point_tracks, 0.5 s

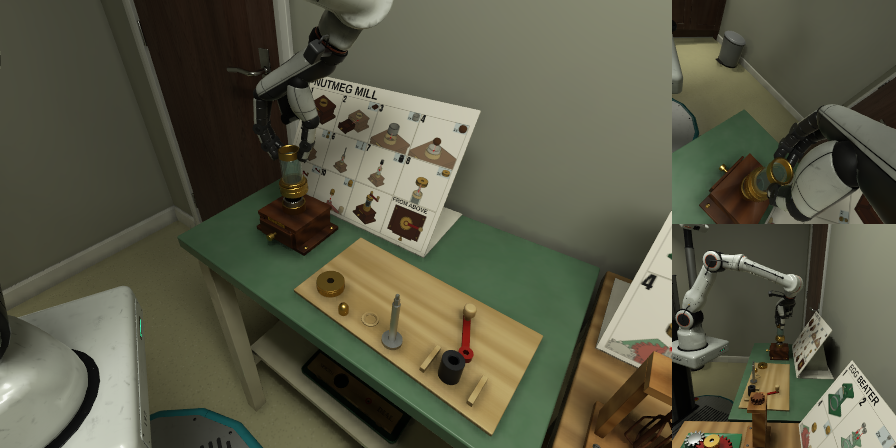R -89 -144 701, 3 80 61, -90 -24 37, 33, tips 21 40 176, 33 96 178, 9 94 177, -14 61 80, -31 60 72. Base. Camera 513, -2 -79 -61
0: (282.1, 86.4, 0.628)
1: (301.3, 151.8, 0.691)
2: (278.0, 147.1, 0.710)
3: (0.021, 0.040, 0.176)
4: (0.033, 0.096, 0.178)
5: (0.009, 0.094, 0.177)
6: (-0.014, 0.061, 0.080)
7: (-0.031, 0.060, 0.072)
base: (0.000, 0.000, 0.000)

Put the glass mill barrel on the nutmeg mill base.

0: (282.9, 93.4, 0.635)
1: (297.8, 156.7, 0.701)
2: (281.1, 153.1, 0.715)
3: (0.024, 0.067, 0.167)
4: (0.031, 0.081, 0.174)
5: (0.008, 0.082, 0.173)
6: (-0.015, 0.061, 0.080)
